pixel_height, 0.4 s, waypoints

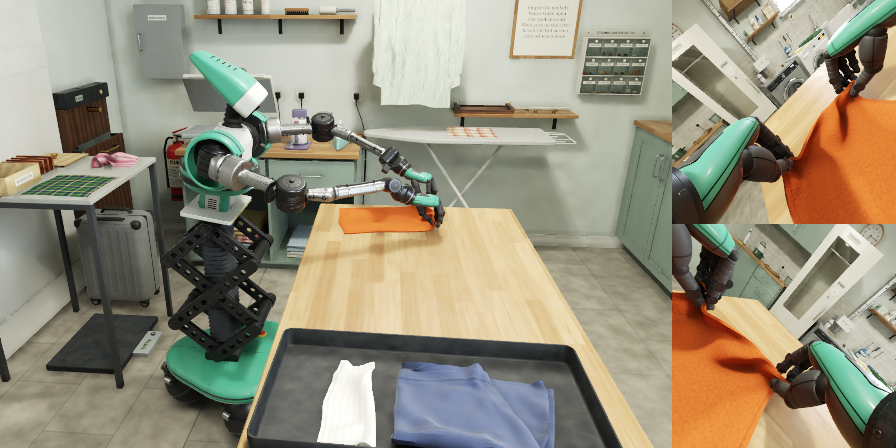R 335 694 1784, 34 94 6, 92 -34 21, 0, tips 25 43 123, 27 58 127, 4 52 125, -13 48 122, -28 50 110. L 340 681 1962, 31 94 -14, -84 34 42, 0, tips 15 -41 125, 21 -51 126, 4 -51 125, -13 -47 122, -28 -49 109. Base. Camera 879, 0 37 93, 100 0 0

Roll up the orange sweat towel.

R433221184500500498500t495527486i493479491m501493497r500499500l500500500 L432202194498500496500t505467483i498520491m501509495r500499500l500500500 B500500500
